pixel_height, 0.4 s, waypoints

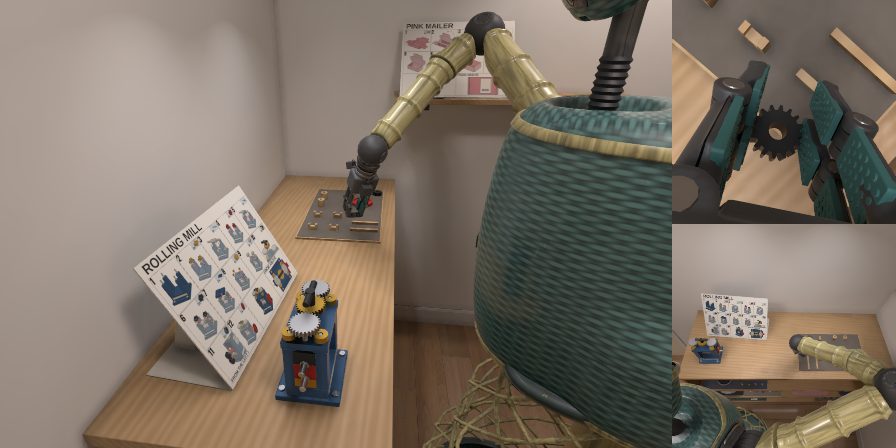R 52 510 1168, -22 92 33, 95 11 30, 33. Base. Camera 624, -1 44 90, 100 1 0

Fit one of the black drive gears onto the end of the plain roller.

R345213128475446494490 B500500500
